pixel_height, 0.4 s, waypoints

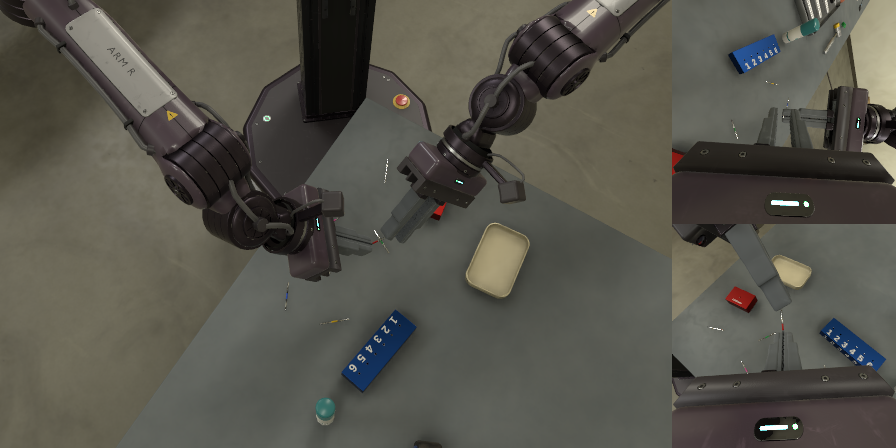R 47 828 316, 70 71 10, 15 -1 -99, 1. L 94 795 324, -56 65 -52, -70 -70 -11, 16. Camera 933, 2 92 39, 100 -2 0

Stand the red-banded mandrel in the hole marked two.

R359244105500500500499 L381236119499501501500
